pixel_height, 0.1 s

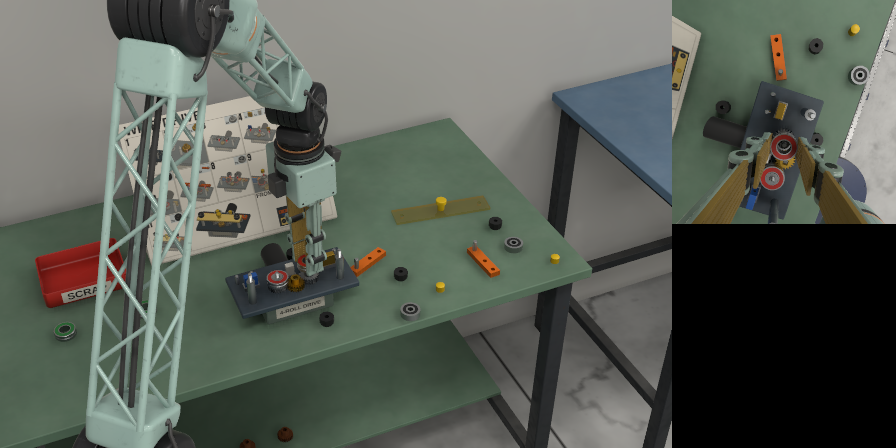R -97 1180 1424, 0 100 0, 52 0 -85, 40. Base. Camera 1298, -2 61 79, 100 4 0

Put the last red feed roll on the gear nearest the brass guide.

R307256115500500500461 B500500500
